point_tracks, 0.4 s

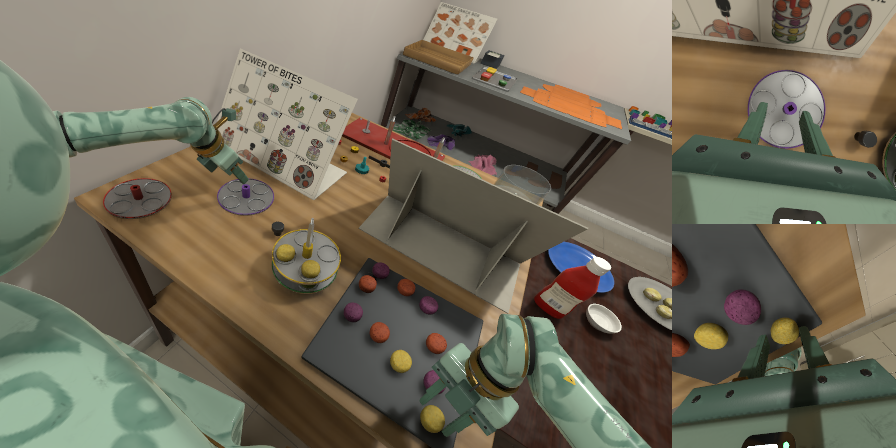R 173 318 527, -37 75 55, 56 65 -52, 43. L -261 -133 821, 18 37 91, 74 56 -37, 46. Base. Camera 605, 16 -70 -70
0: (482.3, 377.3, 0.461)
1: (424.5, 394.1, 0.543)
2: (451.7, 430.1, 0.510)
10: (210.9, 145.3, 0.711)
11: (243.6, 178.7, 0.809)
12: (228.0, 166.3, 0.833)
base: (0.000, 0.000, 0.000)

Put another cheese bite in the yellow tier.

0: (478.2, 381.1, 0.470)
1: (421.9, 396.9, 0.552)
2: (448.4, 432.4, 0.520)
10: (210.9, 145.2, 0.711)
11: (243.6, 178.7, 0.809)
12: (227.9, 166.3, 0.833)
